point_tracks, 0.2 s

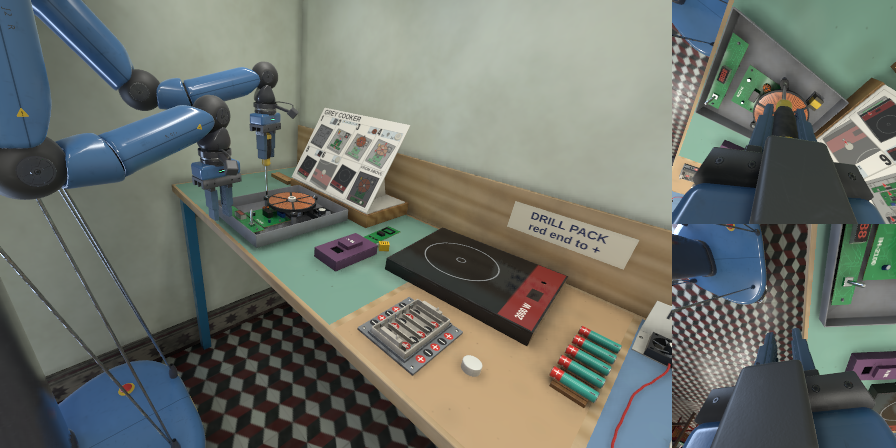R -275 -28 770, -7 90 43, 65 -29 70, 24. L -219 -221 1017, -7 90 43, 40 -36 84, 30. Base. Camera 1295, 7 -90 -43
0: (215.0, 161.8, 0.719)
1: (211.1, 213.6, 0.755)
2: (227.8, 208.9, 0.786)
10: (264.6, 113.0, 0.966)
11: (269.8, 151.5, 1.038)
12: (260.6, 154.4, 0.996)
base: (0.000, 0.000, 0.000)

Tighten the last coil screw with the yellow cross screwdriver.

0: (214.9, 161.7, 0.718)
1: (211.0, 213.7, 0.755)
2: (227.7, 208.9, 0.785)
10: (264.5, 114.5, 0.968)
11: (267.1, 153.7, 1.028)
12: (263.2, 154.8, 1.011)
